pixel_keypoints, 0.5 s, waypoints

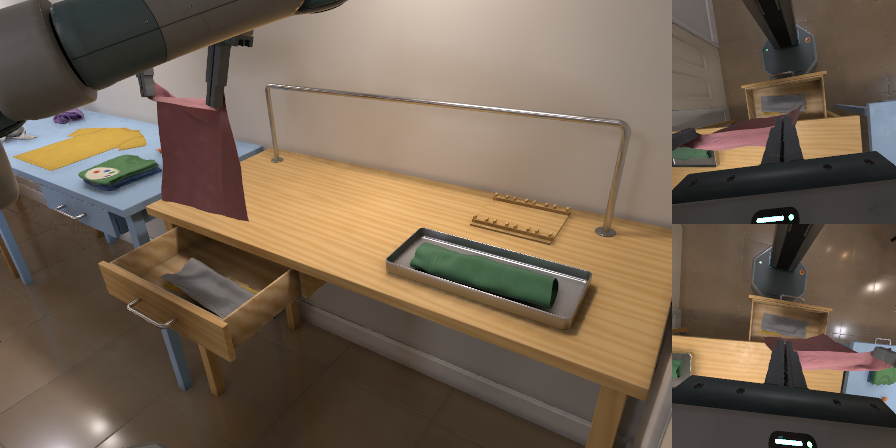R -244 -248 993, -20 88 43, -78 -40 47, 2. L -423 -298 1111, 10 97 21, -78 -6 62, 2. Base. Camera 1419, -8 -87 -48

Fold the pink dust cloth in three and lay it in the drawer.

R382222499382317497373311500 L301218500307302503314300499 B500500500
